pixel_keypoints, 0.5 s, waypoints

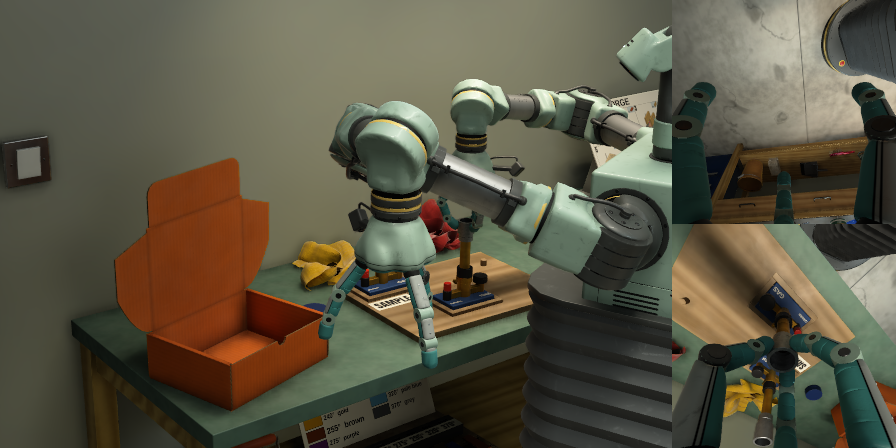R 257 -2 2186, 0 94 33, -66 25 -71, 25, tips 0 -21 146, 17 5 145, -18 14 145. L 70 129 1364, 0 94 33, 53 -28 80, 142, tips 0 82 147, 71 -41 147, -71 -41 147. Base. Camera 913, 0 -94 -33

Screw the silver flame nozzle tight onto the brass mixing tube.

R632409500636492501623502499t500497500i500503500m497499500 L558519500 B500500500
